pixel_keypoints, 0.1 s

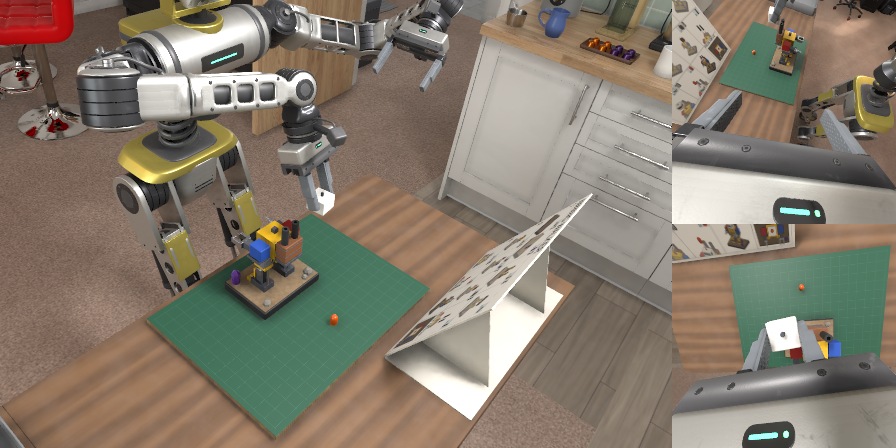R -29 -48 1018, 20 86 48, -53 50 -68, 37. L 143 -329 1229, -52 84 -15, -81 -43 38, 110. Base. Camera 1666, 10 -76 -64

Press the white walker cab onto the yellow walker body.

R444361492466444488450461496 L589215500538264500588293500 B500500500
